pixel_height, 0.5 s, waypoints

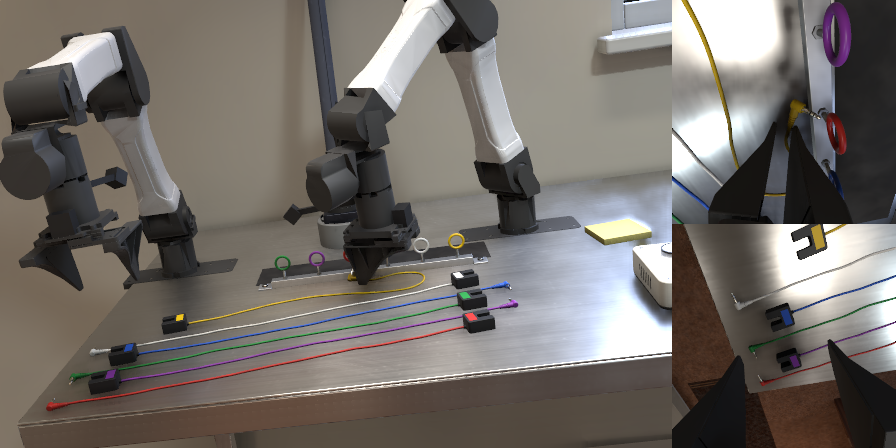R -351 300 945, 4 100 -1, 100 -4 -1, 75. L -18 406 1101, 6 99 9, 41 -11 91, 15. Camera 419, -4 28 96, 99 15 0

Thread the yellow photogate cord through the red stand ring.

R106276118 L361275013500500500487
